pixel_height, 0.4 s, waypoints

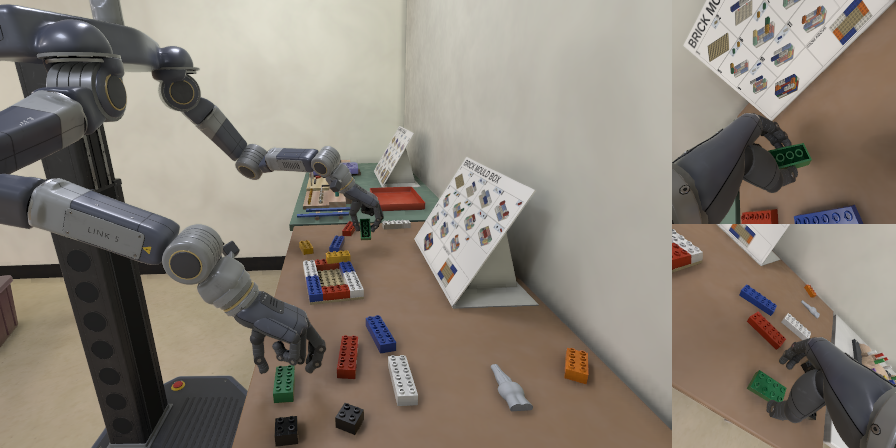R -93 414 527, 0 100 0, 100 0 8, 58, tips 15 10 124, 24 84 126, 7 83 125, -10 40 66, -21 39 59. L 78 395 1130, 0 99 13, -100 0 2, 28, tips 15 -24 124, 23 -67 125, 7 -67 125, -10 -42 58, -22 -41 53. Base. Camera 465, -1 32 95, 100 3 0

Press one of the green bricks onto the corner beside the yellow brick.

R286362051500500500501t500500500i500500500m500500500r500500499l500500500 L368226070536500500485t500493499i499502500m500503499r500500500l500500500 B500500500
